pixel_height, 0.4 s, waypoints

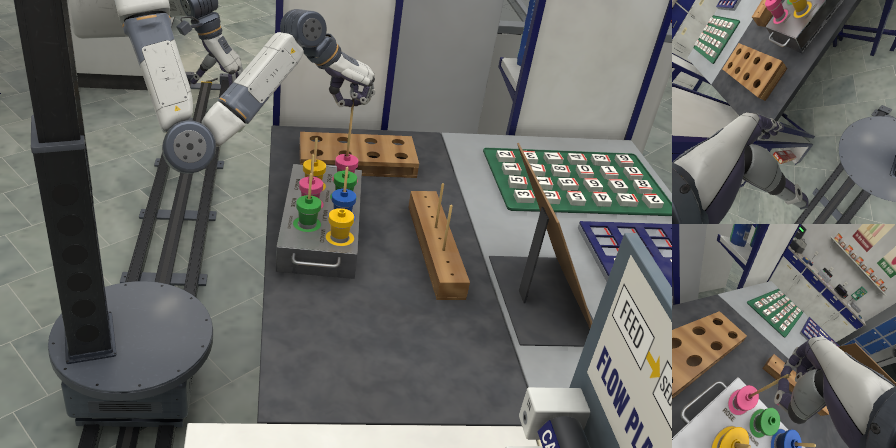R 89 706 1452, 9 100 4, 97 -9 22, 0, tips 17 38 106, 19 53 108, 6 45 63, -10 43 56, -22 42 51. L -246 823 1744, -28 96 10, -91 -29 28, 96, tips 15 12 123, 21 -106 124, 4 -106 125, -13 -107 122, -28 -104 102. Base. Camera 953, 4 57 82, 100 -7 0

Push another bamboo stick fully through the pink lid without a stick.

R352113233500500500500t505529476i507473474m500500500r500500500l501500500 L214089130 B500500500
